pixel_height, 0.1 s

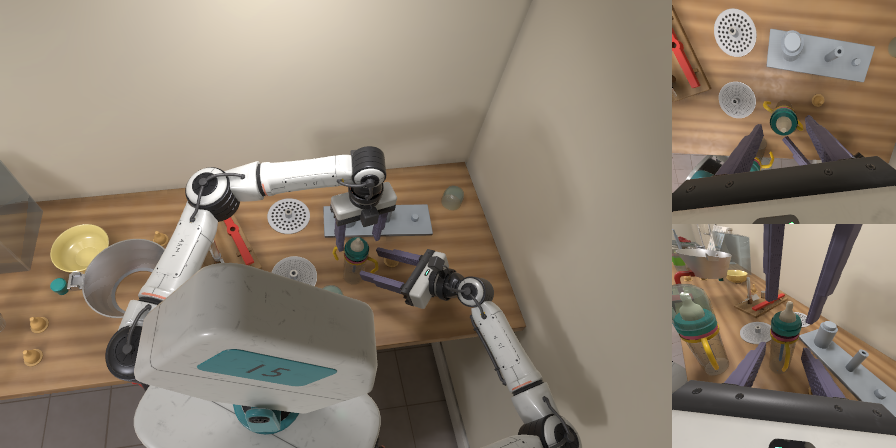R 126 1026 554, -75 46 48, 54 0 84, 66. L 83 956 580, 0 100 0, 94 0 34, 79. Base. Camera 1139, 3 84 54, 100 -3 0

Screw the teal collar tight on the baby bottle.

R371263110 L357238183500500500500 B500500500
